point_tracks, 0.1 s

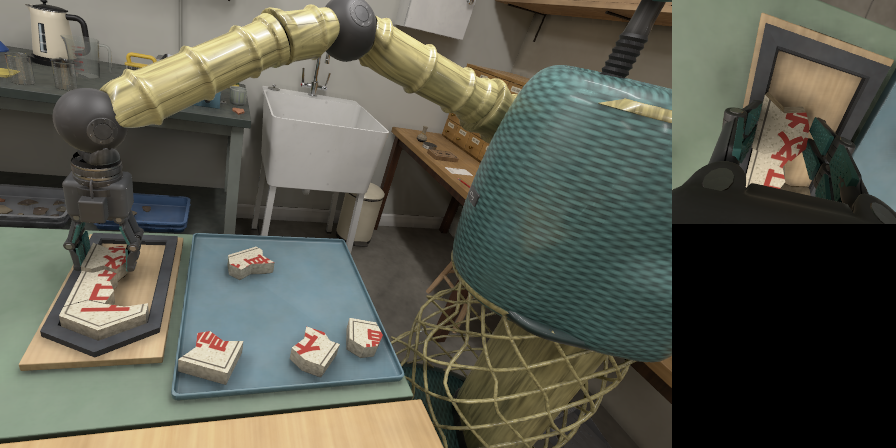R -386 52 630, -21 84 49, 95 5 31, 62. Camera 1306, 21 -85 -49
0: (99.5, 191.0, 0.571)
1: (78.6, 253.2, 0.617)
2: (134.1, 254.5, 0.643)

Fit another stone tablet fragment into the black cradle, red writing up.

0: (99.7, 193.0, 0.572)
1: (83.3, 255.0, 0.621)
2: (130.0, 256.1, 0.642)
